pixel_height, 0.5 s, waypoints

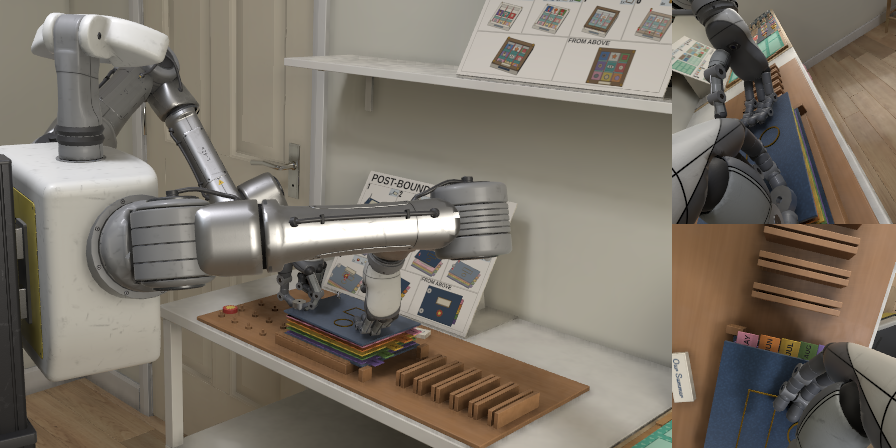R 79 576 1594, -31 43 84, 15 90 -41, 38, tips 14 23 134, 25 78 136, 6 76 134, -11 79 131. L -54 613 1661, -1 100 -1, -83 0 56, 10, tips 17 -33 121, 18 -69 123, 7 -49 68, -11 -47 60. Base. Camera 697, 1 26 97, 100 -3 0

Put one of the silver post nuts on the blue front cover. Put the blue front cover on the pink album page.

R368303118500500500503t500500500i500500500m500505501r500500500 L299305085500523500490t501493498i501509497m500500500r500500500 B500500501
